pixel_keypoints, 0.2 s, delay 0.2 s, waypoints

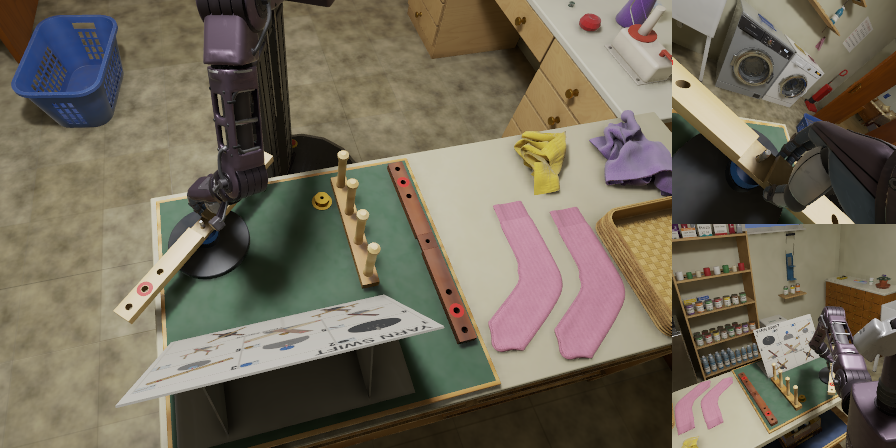R -256 -20 874, -7 51 85, -88 -44 19, 30, tips 13 14 104, 17 57 105, 3 57 105, -10 57 103, -24 53 92. Base. Camera 1678, 4 -51 -86

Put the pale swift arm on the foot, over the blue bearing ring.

R362432503381491504367479501t501523495i500488497m500493497r500496499l500500500 B500500500
